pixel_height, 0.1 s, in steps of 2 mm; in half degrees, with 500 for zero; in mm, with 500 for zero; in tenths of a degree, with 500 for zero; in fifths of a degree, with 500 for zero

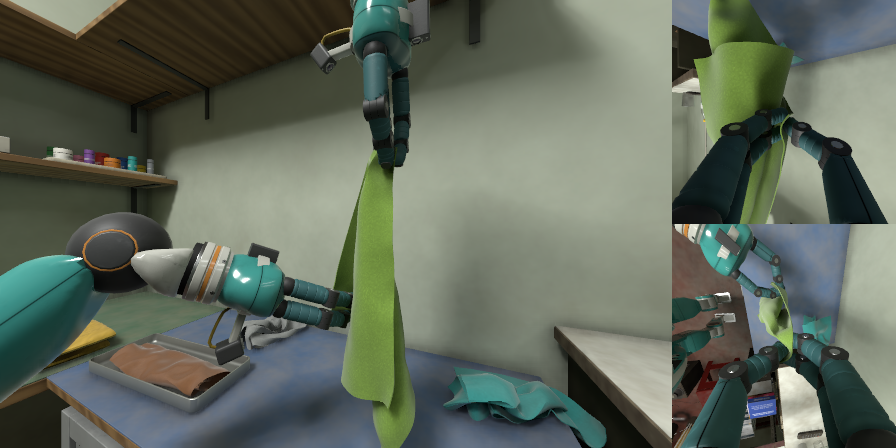R 56 -79 263, 8 98 16, 43 -17 89, 0, tips 0 -3 146, 12 5 148, -12 2 146. L 8 105 309, 86 34 39, -41 -1 91, 0, tips 0 6 146, 12 -4 147, -12 -4 147. Base. Head 26 0. Camera 1116, 0 0 100, 100 0 0

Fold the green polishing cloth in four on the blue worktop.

R386152598t500522486i500480489m500484492 Lt500477487i500519490m500519491 B500500500
